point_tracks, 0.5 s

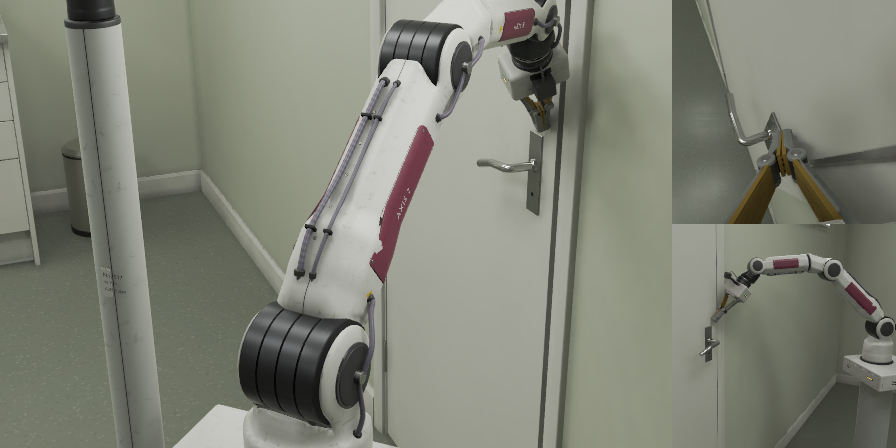R 351 -177 1731, 25 49 84, 92 -39 -5, 0. Camera 1612, -2 -93 -38
0: (534.3, 77.2, 1.631)
1: (534.8, 122.1, 1.732)
2: (545.7, 117.5, 1.731)

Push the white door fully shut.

0: (545.4, 76.5, 1.637)
1: (546.2, 120.6, 1.739)
2: (557.0, 115.8, 1.738)
